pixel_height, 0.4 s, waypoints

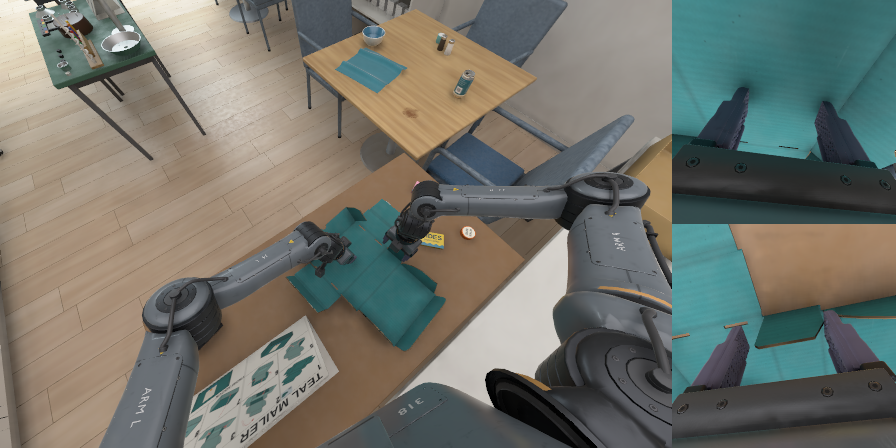R 210 748 248, 0 100 -1, 68 0 -73, 79. L 34 786 252, 28 93 25, -67 0 74, 70. Base. Camera 806, 0 91 42, 100 0 0

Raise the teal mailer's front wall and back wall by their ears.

R395250038501498502506 L350243029500498500506 B500500500
